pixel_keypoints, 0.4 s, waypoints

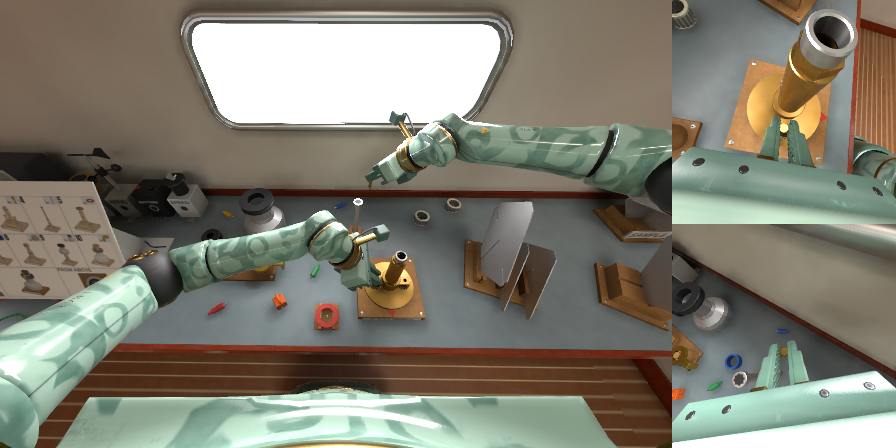R 96 -127 585, -46 11 88, 71 -55 44, 12. L 96 128 540, 57 51 64, -1 79 -62, 12. Base. Head 0 52. Camera 571, 0 -62 -79

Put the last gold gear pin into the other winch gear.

R569401501533428505538423496 L512547503539592494537566511 B500500500 E501500
